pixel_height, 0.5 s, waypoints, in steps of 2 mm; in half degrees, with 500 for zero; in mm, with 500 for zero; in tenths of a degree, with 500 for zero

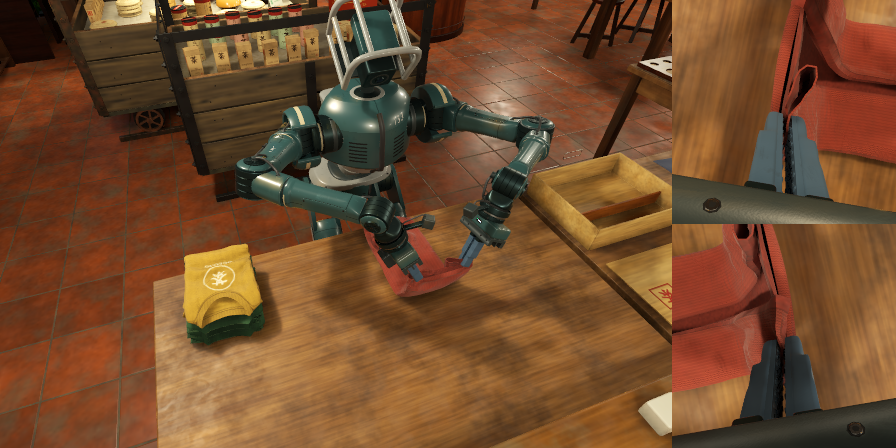R 171 759 637, 47 88 -2, 30 -17 -94, 4. L 294 760 679, -37 88 -29, -31 18 93, 5. Base. Camera 1691, -1 68 73, 100 2 0

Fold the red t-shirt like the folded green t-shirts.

R410262472497500499501 L459248472497500499500
